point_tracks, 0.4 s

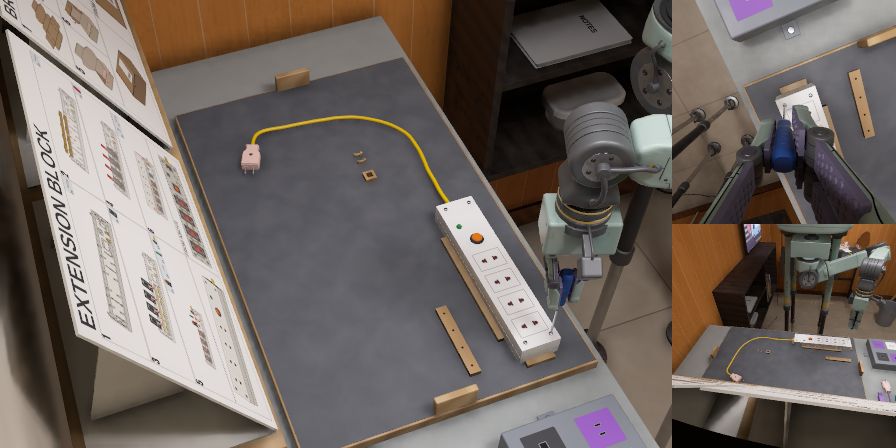R 285 81 1197, 3 67 74, -100 0 3, 14. Base. Camera 1124, -2 -65 -76
0: (578.3, 223.3, 1.108)
1: (576.3, 287.8, 1.197)
2: (549.2, 287.8, 1.198)
base: (0.000, 0.000, 0.000)

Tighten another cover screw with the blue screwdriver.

0: (577.2, 224.7, 1.110)
1: (566.8, 294.9, 1.192)
2: (552.6, 281.9, 1.206)
